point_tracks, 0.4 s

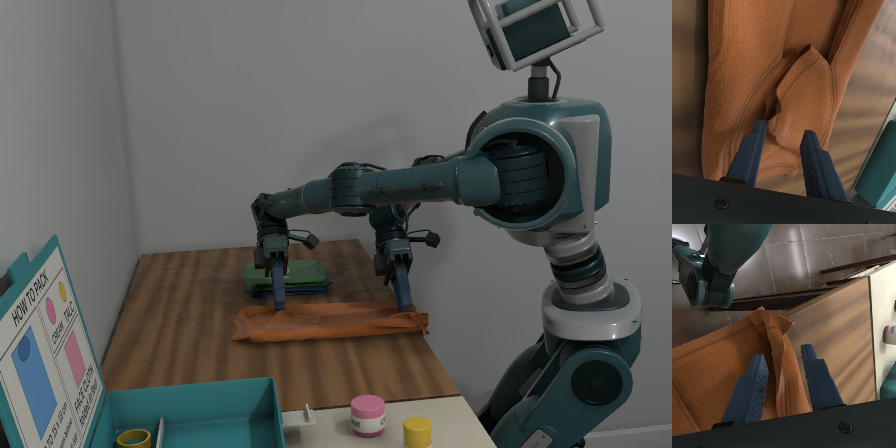R 136 161 1537, 14 85 -51, 7 -52 -85, 32. L -114 156 1580, 12 91 -40, 10 -41 -91, 32. Base. Camera 579, -3 -97 -24
0: (393.2, 251.6, 1.598)
1: (402.0, 309.8, 1.559)
2: (405.8, 298.5, 1.515)
10: (273.5, 245.4, 1.627)
11: (279.3, 295.6, 1.556)
12: (278.4, 303.8, 1.603)
base: (0.000, 0.000, 0.000)

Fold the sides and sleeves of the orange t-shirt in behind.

0: (391.2, 239.7, 1.607)
1: (400.0, 297.3, 1.568)
2: (403.8, 285.6, 1.524)
10: (272.7, 234.0, 1.637)
11: (278.4, 283.3, 1.566)
12: (277.5, 291.8, 1.613)
